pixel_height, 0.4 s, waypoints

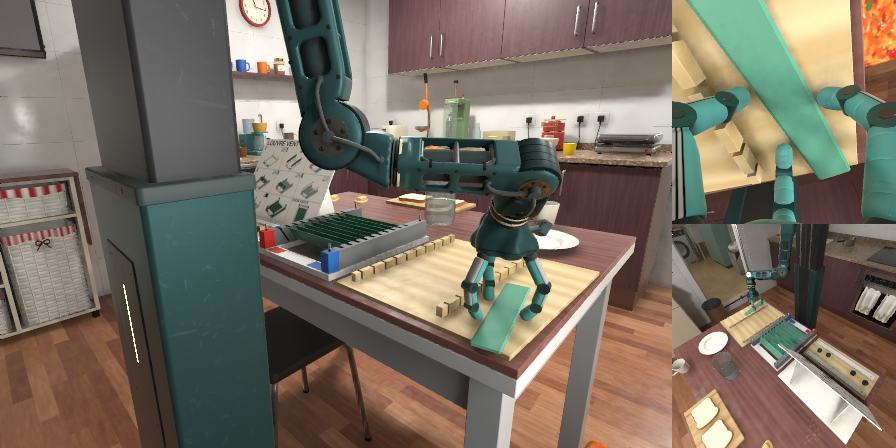R 260 298 566, 0 100 0, -8 0 -100, 69, tips 0 -43 153, 37 21 152, -37 22 152. Base. Camera 322, -1 26 97, 100 2 0

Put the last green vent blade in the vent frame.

R496304023500500500490t500505500i497499500m503498500 B500500500
